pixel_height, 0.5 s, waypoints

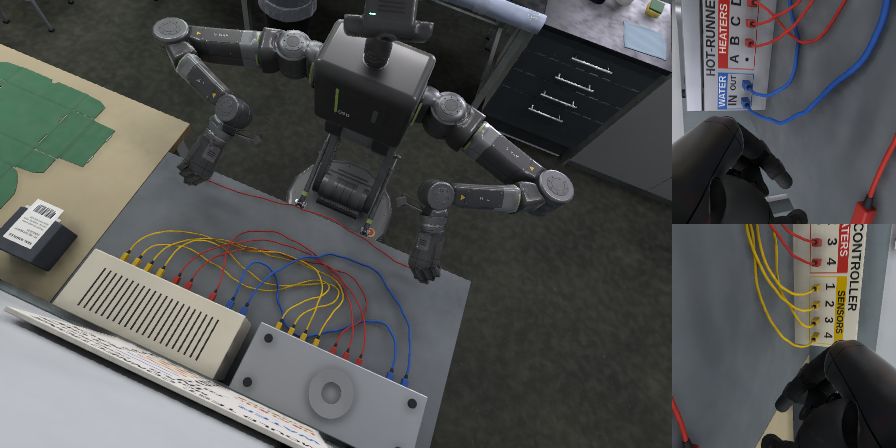R -302 874 527, -71 71 3, -3 1 -100, 10, tips 15 29 124, 15 65 126, 6 43 74, -10 40 66, -21 39 60. L 351 881 268, 51 76 -41, 63 0 78, 10, tips 15 -29 124, 15 -65 126, 6 -44 74, -10 -40 66, -21 -39 60. Base. Camera 951, 11 90 41, 99 -12 0

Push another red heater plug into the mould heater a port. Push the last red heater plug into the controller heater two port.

R189168039499541500499t500501500i500499500m500500500r500500500l500500500 L426270039496468493501t500500500i500500500m500500500r500500499l500500500 B500500500
